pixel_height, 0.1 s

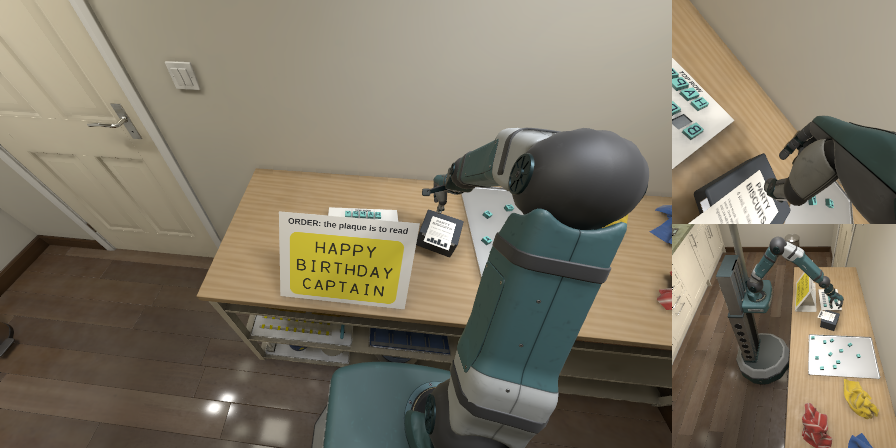R 317 603 577, 12 99 -5, 8 5 100, 20, tips 15 23 124, 15 71 125, 6 43 74. Base. Camera 747, 0 77 64, 100 0 0

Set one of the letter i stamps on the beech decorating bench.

R463203151497500491501t500501500i500500500m500500500 B500500500
